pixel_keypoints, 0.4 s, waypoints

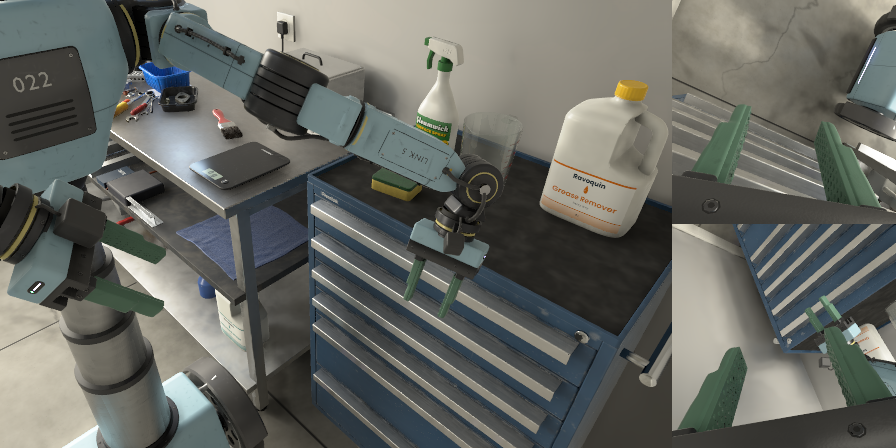R -198 58 525, 64 42 65, -20 -72 66, 60. L 147 124 798, -27 90 33, -85 -39 36, 50. Camera 1517, 2 -82 -58

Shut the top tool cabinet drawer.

done
